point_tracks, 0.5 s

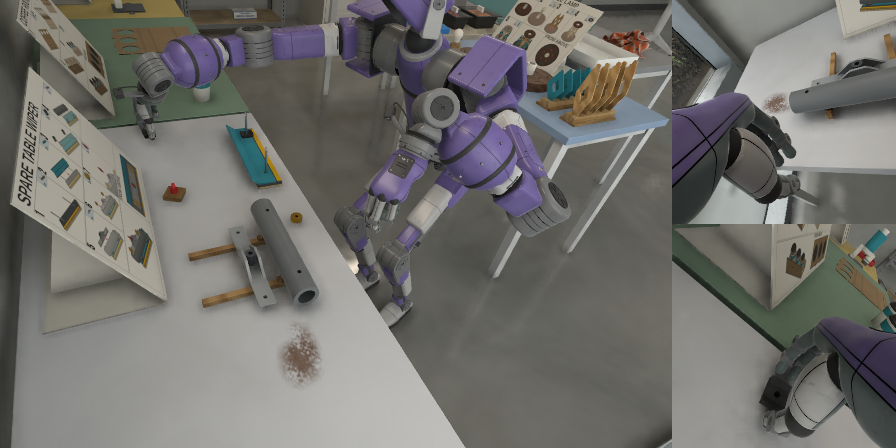R -501 -252 1155, -11 74 66, -55 -60 58, 43, tips 15 18 124, 24 76 126, 6 76 125, -10 40 66. L 80 -10 821, -12 74 66, 54 -51 67, 18, tips 15 -30 124, 24 -63 126, 6 -63 126, -10 -40 66. Base. Camera 1428, 11 -74 -66
0: (138.7, 85.6, 1.076)
1: (150.7, 134.2, 1.136)
2: (143.8, 123.0, 1.173)
3: (0.015, 0.018, 0.124)
4: (0.024, 0.076, 0.126)
5: (0.006, 0.076, 0.125)
6: (-0.010, 0.040, 0.066)
10: (390.4, 165.3, 0.742)
11: (382.0, 212.8, 0.834)
12: (372.5, 222.8, 0.809)
13: (0.015, -0.030, 0.124)
14: (0.024, -0.063, 0.126)
15: (0.006, -0.063, 0.126)
16: (-0.010, -0.040, 0.066)
base: (0.000, 0.000, 0.000)

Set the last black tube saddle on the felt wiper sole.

0: (139.0, 86.3, 1.077)
1: (150.3, 133.9, 1.140)
2: (144.4, 124.4, 1.171)
3: (0.015, 0.022, 0.124)
4: (0.024, 0.070, 0.126)
5: (0.006, 0.071, 0.125)
10: (390.4, 165.4, 0.742)
11: (382.0, 212.9, 0.834)
12: (372.5, 222.8, 0.809)
14: (0.024, -0.063, 0.125)
16: (-0.010, -0.040, 0.065)
